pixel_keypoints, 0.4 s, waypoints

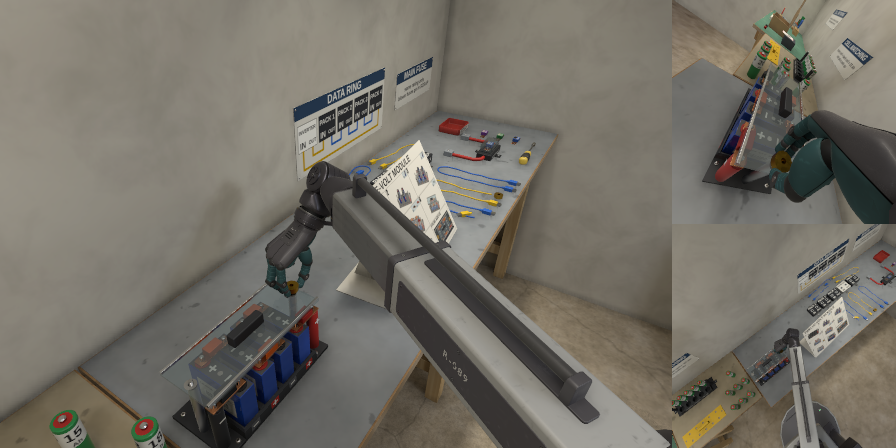R -91 130 911, 0 83 55, -78 35 -52, 21, tips 15 29 121, 24 64 122, 6 66 122, -8 31 75, -18 31 68. Base. Camera 762, 0 -83 -55

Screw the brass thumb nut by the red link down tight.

R451521499460590490449593508t503531486i498485496m500484494r500498494l502498494 B500500500
